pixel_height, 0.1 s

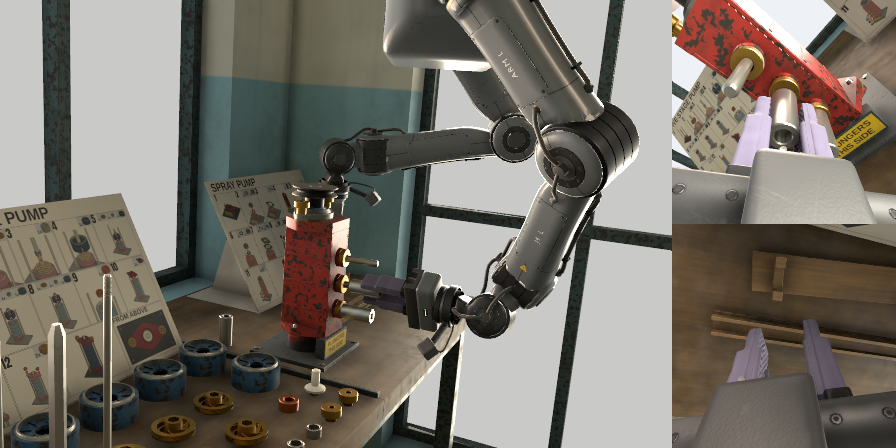R 1 319 1374, -5 100 7, 5 -7 100, 33. L 82 315 1083, -90 -1 44, 21 87 45, 24. Base. Camera 452, 1 18 98, 100 -7 0

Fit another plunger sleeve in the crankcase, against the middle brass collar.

R326250134 L363287138500500500492 B500500500
